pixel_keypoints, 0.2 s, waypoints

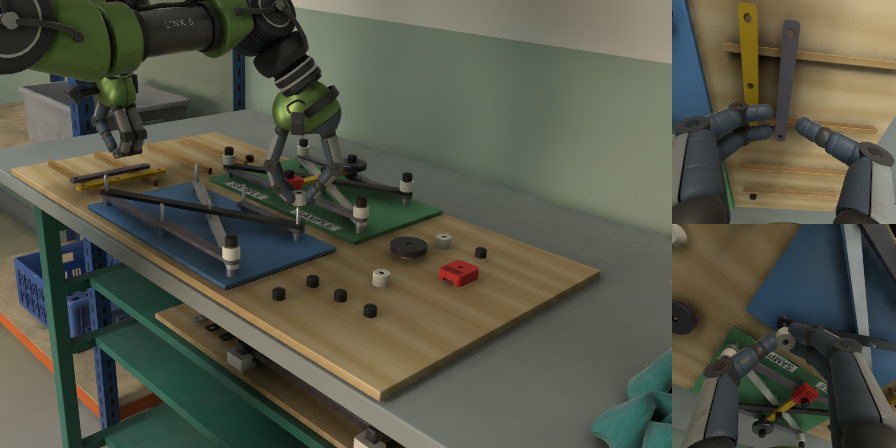R -49 -45 1023, -9 93 37, -100 -9 -1, 11, tips 0 -15 145, 12 13 146, -12 13 146. L -372 -119 1267, -4 93 37, -69 -29 66, 22, tips 0 20 129, 12 -19 131, -12 -19 131. Base. Camera 429, 4 -93 -37

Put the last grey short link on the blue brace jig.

R470323500471452500457450500t500511496i500491497m500492497 L279291499278392498289399501t500499500i500500500m500500500 B500500500
